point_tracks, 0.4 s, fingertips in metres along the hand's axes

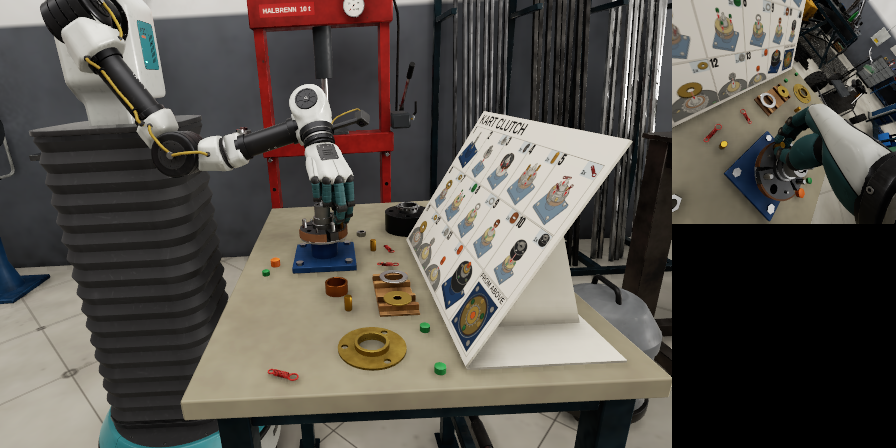R 7 -15 789, 5 94 32, 31 29 -90, 3, tips 15 38 124, 23 56 125, 6 57 125, -10 43 56, -22 42 51. Base. Camera 1185, -5 -94 -32
0: (335.6, 151.7, 0.750)
1: (336.9, 213.3, 0.799)
2: (340.8, 216.7, 0.778)
3 thumb: (0.015, 0.038, 0.124)
4 index: (0.023, 0.056, 0.125)
5 middle: (0.006, 0.057, 0.125)
6 ring: (-0.010, 0.043, 0.056)
7 little: (-0.022, 0.042, 0.051)
base: (0.000, 0.000, 0.000)

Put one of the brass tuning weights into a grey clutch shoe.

0: (334.9, 155.4, 0.753)
1: (336.5, 216.8, 0.801)
2: (339.8, 219.8, 0.783)
3 thumb: (0.016, 0.049, 0.120)
4 index: (0.022, 0.052, 0.123)
5 middle: (0.006, 0.051, 0.122)
6 ring: (-0.011, 0.044, 0.056)
